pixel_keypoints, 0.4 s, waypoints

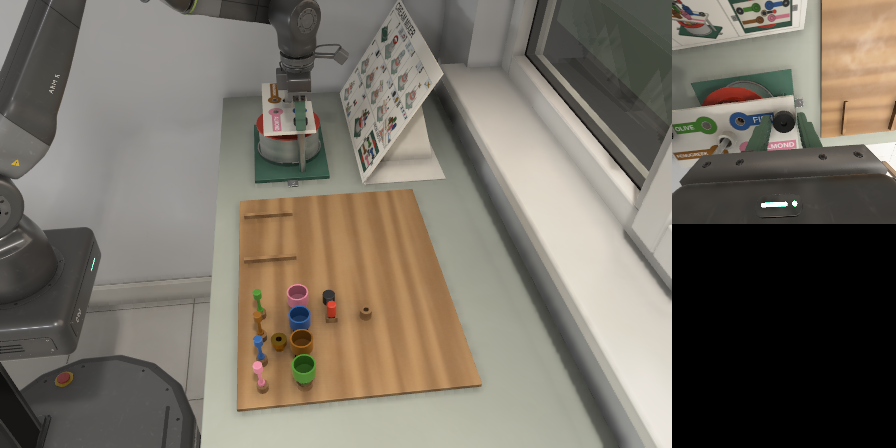R -76 -225 1205, 0 75 66, 7 66 -75, 37. Base. Camera 773, 0 -75 -66

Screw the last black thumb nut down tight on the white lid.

R461265500453337491475348509 B500500500
